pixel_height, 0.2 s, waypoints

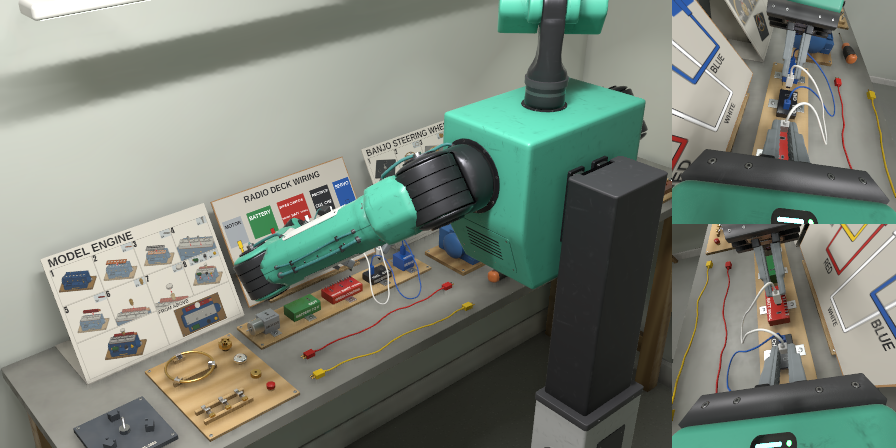R 95 1111 1917, -56 71 -43, -61 0 79, 12. L 1 1109 1844, 61 63 48, 62 0 -79, 12. Base. Camera 1202, -1 48 88, 100 3 0

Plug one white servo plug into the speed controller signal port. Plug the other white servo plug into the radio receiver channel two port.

R381249083500500500488 L346263085500500500488 B500500500
